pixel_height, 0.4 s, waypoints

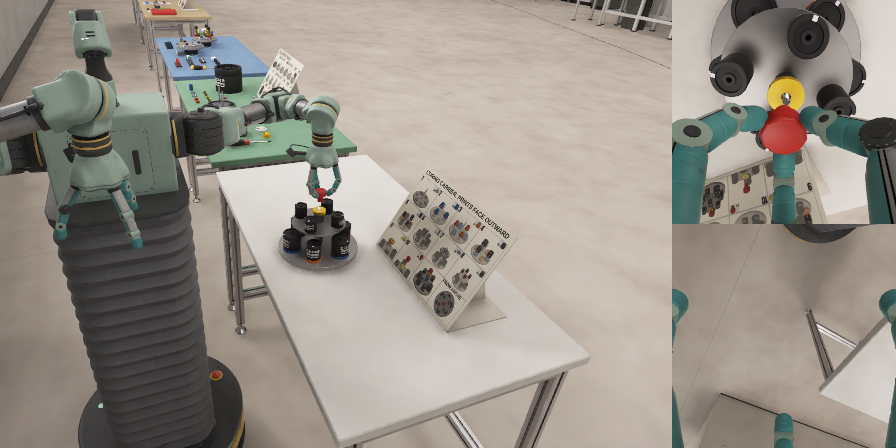R -393 489 770, 0 100 0, 93 0 38, 142, tips 0 -82 147, 71 41 147, -71 41 147. L -12 659 1277, 0 100 0, -44 0 90, 29, tips 0 22 146, 19 -11 146, -20 -11 146. Base. Camera 866, 3 52 86, 100 -5 0

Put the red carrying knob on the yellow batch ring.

R109224378500500500500i500500500m500500500 L319197181499504500485t500486494i482510491m518510491 B500500500
